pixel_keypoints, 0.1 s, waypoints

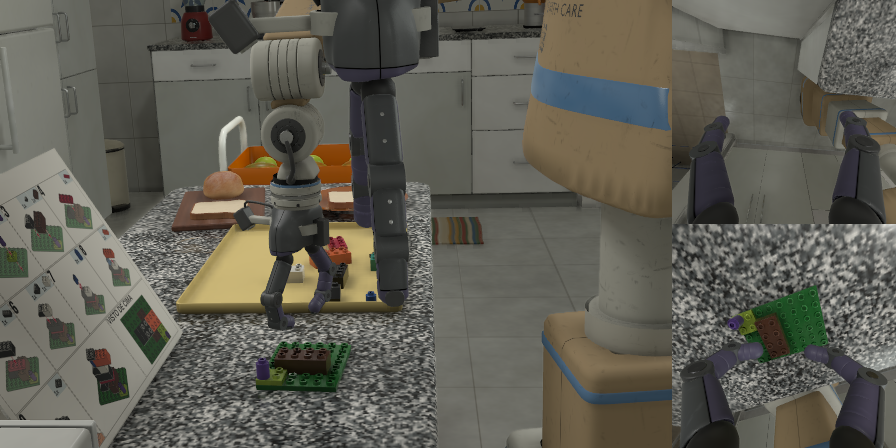R -42 119 1142, 3 96 26, 51 -24 82, 43, tips 0 -30 130, 0 30 131. L 24 8 541, 4 96 26, -6 -26 96, 126, tips 0 75 146, 0 -74 147. Base. Camera 473, -4 -96 -26

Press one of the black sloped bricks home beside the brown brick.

R464491519448637528488622509t500501499i500499499 L533204501529473500555578500 B500501500
